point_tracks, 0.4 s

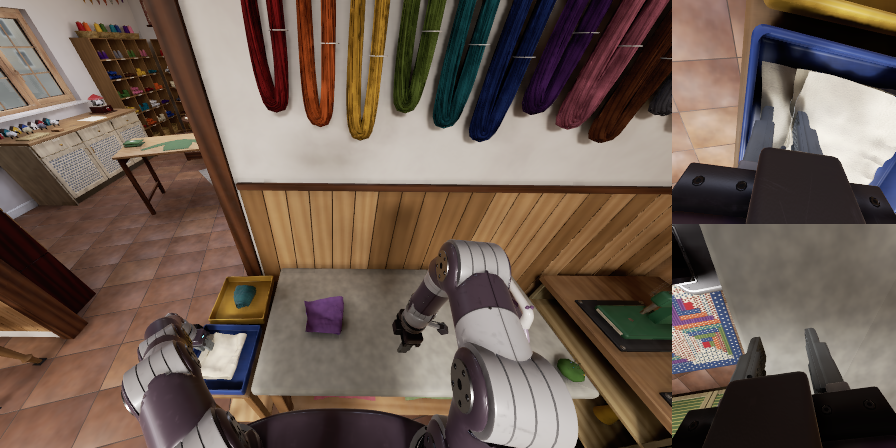R 214 386 742, -8 76 65, 0 -65 76, 45. L -521 494 904, 15 70 70, 99 -12 -9, 23. Base. Camera 1780, 1 -78 -63
0: (410.4, 322.8, 0.664)
1: (401.8, 350.3, 0.717)
2: (397.6, 329.7, 0.766)
10: (187.7, 335.1, 0.820)
11: (210.9, 345.1, 0.902)
12: (200.9, 345.8, 0.906)
base: (0.000, 0.000, 0.000)

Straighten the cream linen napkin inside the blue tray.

0: (410.2, 322.7, 0.664)
1: (401.7, 350.2, 0.717)
2: (397.5, 329.7, 0.766)
10: (185.1, 335.8, 0.822)
11: (208.9, 345.5, 0.903)
12: (201.2, 346.3, 0.907)
